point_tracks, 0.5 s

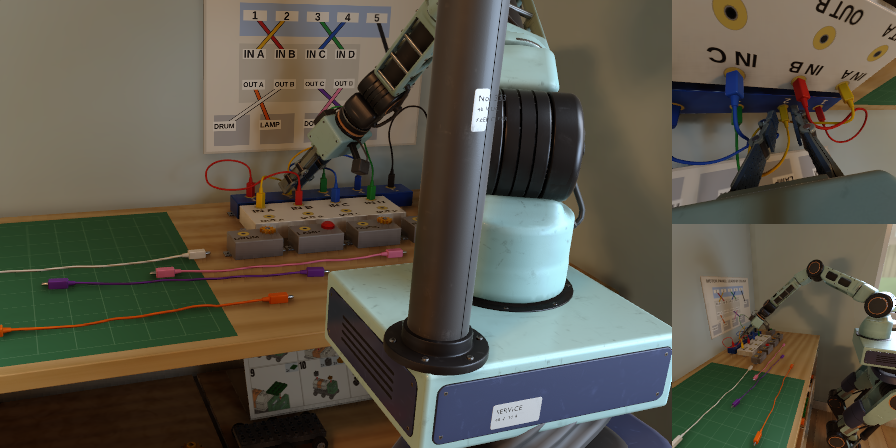R -80 -83 1525, -57 52 63, -62 23 -75, 24. Base. Camera 501, 6 -94 -34
0: (328.8, 144.1, 1.449)
1: (301.0, 178.0, 1.541)
2: (286.1, 182.3, 1.508)
base: (0.000, 0.000, 0.000)

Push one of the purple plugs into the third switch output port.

0: (336.1, 130.1, 1.431)
1: (307.8, 166.2, 1.522)
2: (292.9, 170.4, 1.489)
